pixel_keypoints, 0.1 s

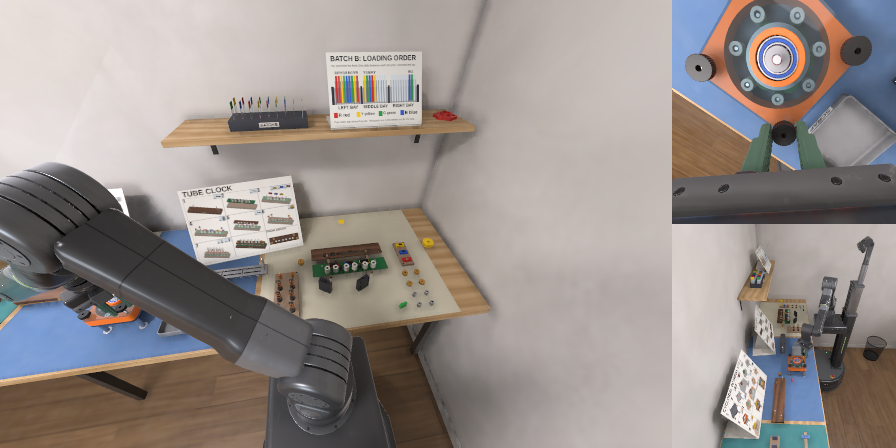R -618 238 642, 0 75 66, 61 -52 60, 25. Base. Head -9 41. Camera 723, 0 -75 -66

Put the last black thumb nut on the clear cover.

R256587503282627515290619492
